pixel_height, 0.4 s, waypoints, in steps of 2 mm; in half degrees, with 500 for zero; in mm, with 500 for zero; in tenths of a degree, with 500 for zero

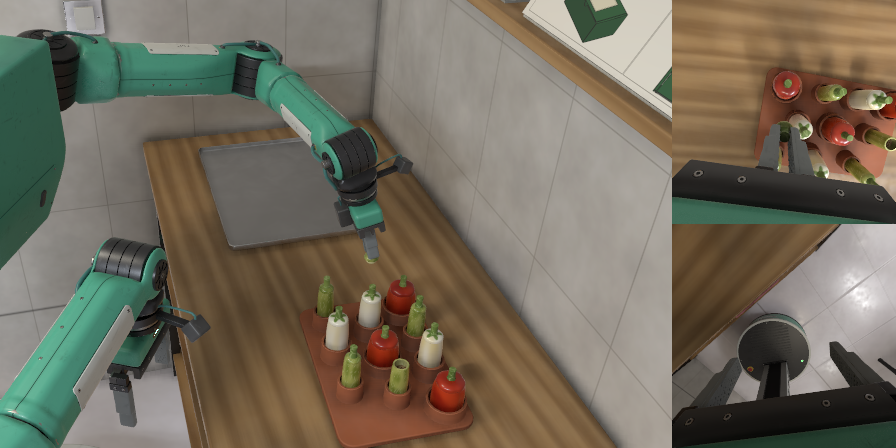R -229 814 753, 0 100 0, -19 0 -98, 110. L 102 824 1107, 24 97 7, 25 0 -97, 11. Base. Camera 1854, 3 57 82, 100 -5 0

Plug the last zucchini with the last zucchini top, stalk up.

R145385520500500500500 L386300518499501500496 B500500500
